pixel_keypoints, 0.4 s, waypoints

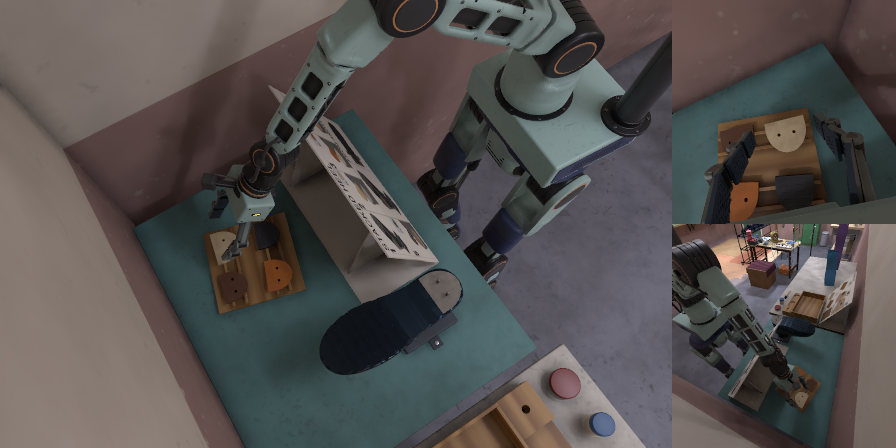R -237 19 1138, -47 51 72, -35 -86 37, 90. Base. Camera 1130, -3 -39 -92

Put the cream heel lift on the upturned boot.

R403484535391559534379497531 B500500500
